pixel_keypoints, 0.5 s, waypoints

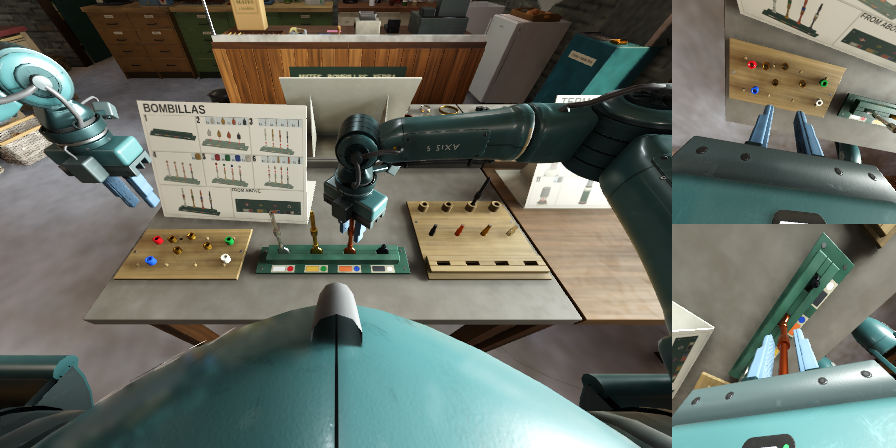R 33 16 483, 0 64 77, 75 50 -42, 28. L -377 -47 433, -1 64 77, 100 0 0, 30. Base. Head 0 50. Camera 491, 0 -64 -77

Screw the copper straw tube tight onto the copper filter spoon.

R518447500504514469524505532 L254377500319463501293462500 B500500500
